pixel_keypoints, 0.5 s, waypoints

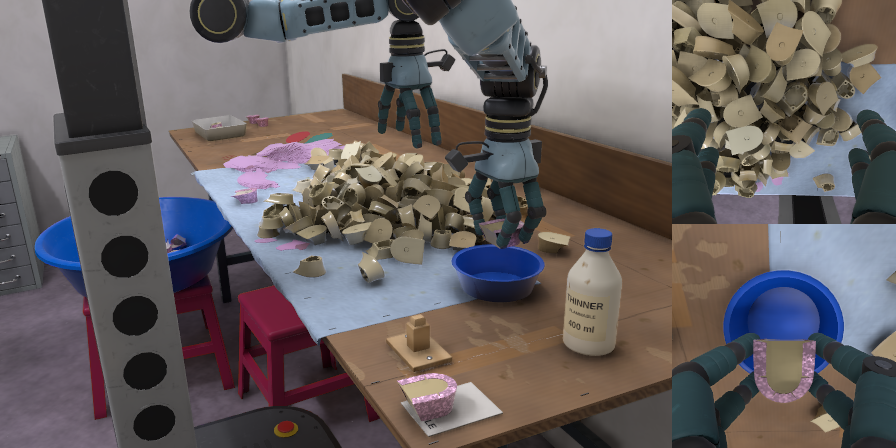R 236 8 924, 4 94 35, -37 -31 87, 36, tips 19 -26 131, 19 27 131, -19 24 130, -19 -24 131. L 127 -162 1149, 5 94 35, 38 30 -87, 112, tips 19 66 131, 19 -66 131, -19 -66 131, -19 66 131. Base. Camera 430, -5 -94 -35

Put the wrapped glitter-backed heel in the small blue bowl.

R662443518667569525650554510t499510497i501482494m501487496r501514496 L570258500 B500500500
